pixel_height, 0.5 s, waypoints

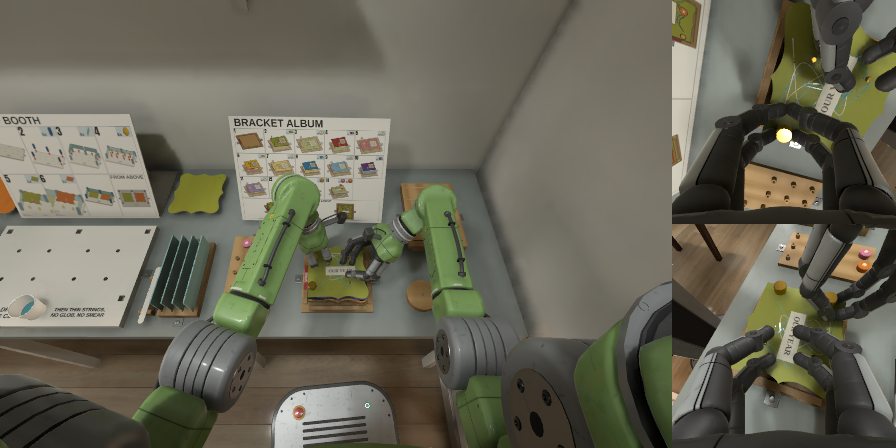R 40 698 325, -67 71 -23, -34 0 94, 20, tips 19 -18 147, 18 18 147, -18 19 147, -18 -18 147. L -44 707 370, 13 99 4, 30 0 -95, 0, tips 18 9 143, 18 -4 142, -18 -15 146, -18 16 146. Base. Head -5 57. Camera 776, 0 84 55, 100 0 0

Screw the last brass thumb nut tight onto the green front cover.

R351268072500500500501t500500500i500501500m500502501r500494502 L316258069499629500500t500496499i500507497m500518492r500481492 B500500500
